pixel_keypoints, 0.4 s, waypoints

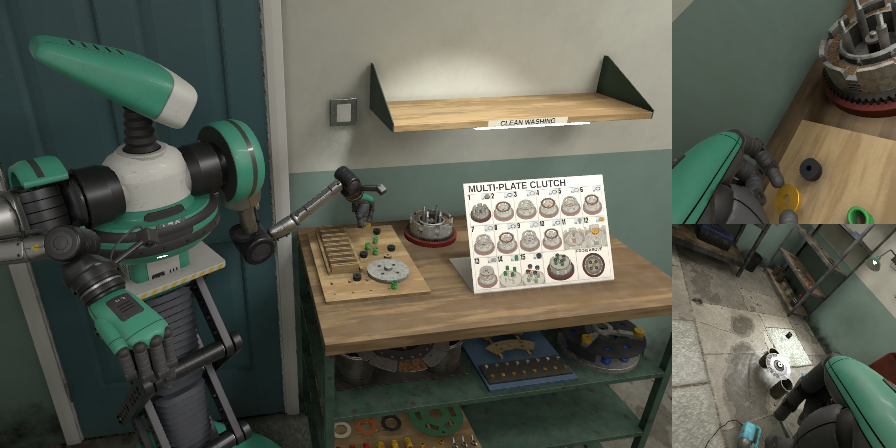R -251 218 740, 10 93 36, 80 14 -58, 5, tips 15 32 125, 16 61 126, 7 43 74, -10 40 66, -21 39 59. L 96 5 1685, 3 91 42, -43 39 -81, 12, tips 18 -28 107, 18 -65 108, 6 -45 64, -10 -42 58, -22 -42 52. Base. Camera 801, 0 -90 -44

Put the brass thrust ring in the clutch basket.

R304618499318722501330731498t500500500i501500500m500500500r500500500l500500500 L545465436544522440547518433t500497498i501506498m500500501r500500500l501500500 B500500500
